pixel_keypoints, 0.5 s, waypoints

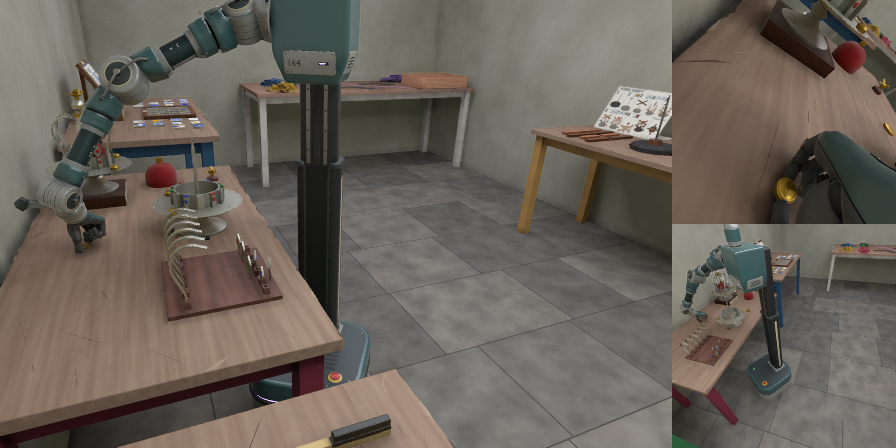R -692 71 1244, -3 92 39, -12 -39 91, 10, tips 17 29 106, 18 64 107, 6 44 69, -9 40 61, -20 39 55. Base. Camera 1308, 3 -92 -40

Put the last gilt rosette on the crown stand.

R241465491248527495252523488t500505498i501494499m500501495r500501497l500501497 B500500500
